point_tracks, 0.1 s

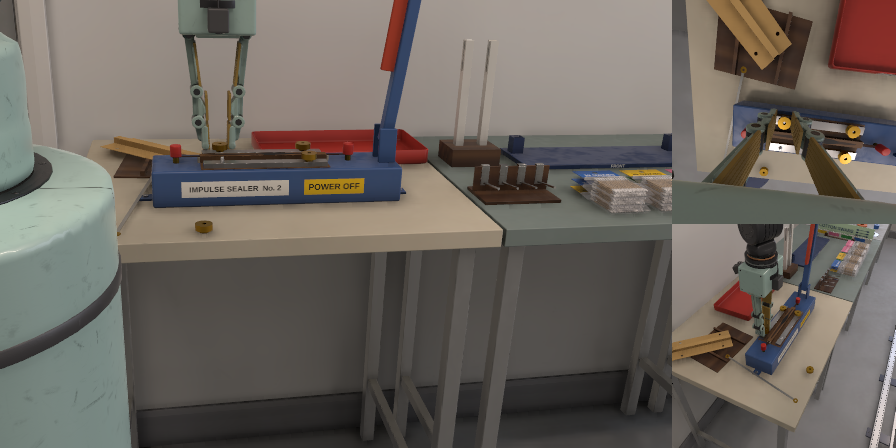R -196 -152 1236, -4 93 36, 98 -3 20, 29. Base. Camera 408, 4 -93 -36
0: (216.1, 58.9, 1.193)
1: (202.4, 132.0, 1.231)
2: (232.1, 131.8, 1.241)
base: (0.000, 0.000, 0.000)

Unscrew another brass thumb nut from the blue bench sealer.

0: (220.4, 58.0, 1.203)
1: (207.1, 130.6, 1.242)
2: (235.5, 130.3, 1.251)
base: (0.000, 0.000, 0.002)
